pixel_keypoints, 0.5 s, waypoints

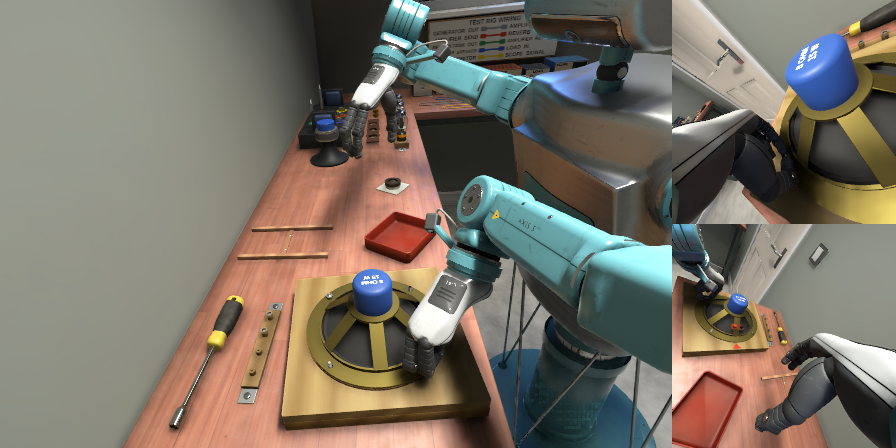R 73 -154 699, 10 84 53, -76 40 -50, 81, tips 15 -1 124, 21 94 126, 4 95 126. L 129 187 497, 10 84 53, 69 -44 57, 0, tips 18 -36 106, 19 -57 109, 7 -44 74. Base. Camera 1310, -10 -84 -53

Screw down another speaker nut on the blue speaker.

R534280500556366502517391498t500500500i500500500m500501500 L597607501t495495499i504506497m500500500 B500500500
